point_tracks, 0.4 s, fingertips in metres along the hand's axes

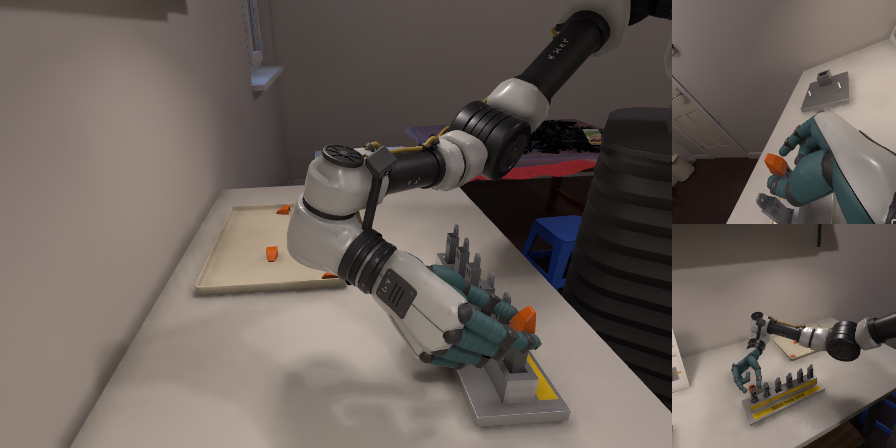R 175 99 383, 93 32 19, 5 40 -91, 15, tips 15 26 125, 16 69 126, 6 43 72, -10 40 65, -21 39 59. Base. Camera 366, -4 -90 -44
0: (404.1, 289.1, 0.360)
1: (505.6, 313.0, 0.399)
2: (522.5, 336.1, 0.366)
3 thumb: (0.015, 0.026, 0.125)
4 index: (0.016, 0.069, 0.126)
5 middle: (0.006, 0.043, 0.072)
6 ring: (-0.010, 0.040, 0.065)
7 little: (-0.021, 0.039, 0.059)
base: (0.000, 0.000, 0.000)

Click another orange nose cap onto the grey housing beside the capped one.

0: (391.6, 258.1, 0.351)
1: (495.8, 287.5, 0.391)
2: (512.2, 309.6, 0.358)
5 middle: (0.007, 0.044, 0.075)
6 ring: (-0.010, 0.040, 0.066)
